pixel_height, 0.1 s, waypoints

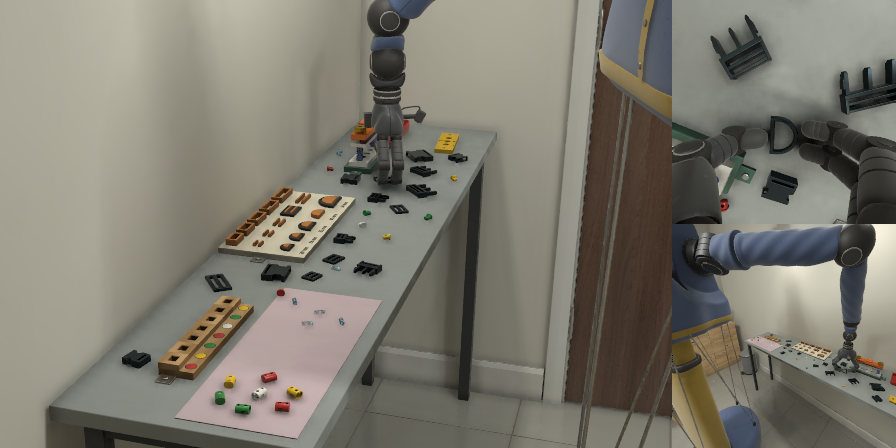R 118 721 2211, 1 100 0, 10 0 -100, 37, tips 0 -31 159, 15 29 160, -15 29 160. Base. Camera 722, 0 35 94, 100 -1 0

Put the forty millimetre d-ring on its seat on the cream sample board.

R385179001500500501495t500504500i500495500m500495500 B500500500
